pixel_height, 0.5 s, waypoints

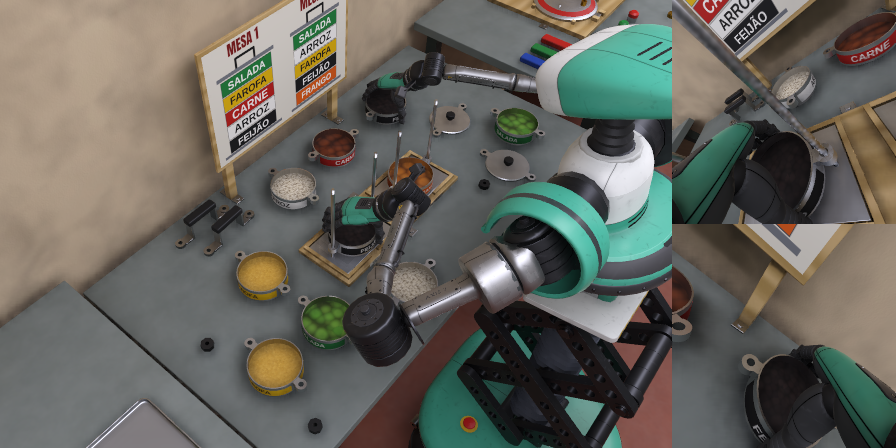R 137 1183 1410, -8 100 5, -76 -10 64, 96, tips 15 -12 122, 21 113 120, 4 109 125, -12 107 121, -28 105 102. L 49 1161 961, -8 100 4, 91 9 -41, 96, tips 16 10 123, 21 -114 119, 4 -113 123, -13 -110 121, -28 -104 102. Base. Camera 1201, 0 76 65, 100 0 0

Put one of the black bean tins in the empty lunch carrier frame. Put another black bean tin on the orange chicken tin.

R384108016500499499497t497510502i499492503m502488501r500494501l500500500 L355230038499501500500t500521489i500486489m500486489r501489491l500487491 B500500500
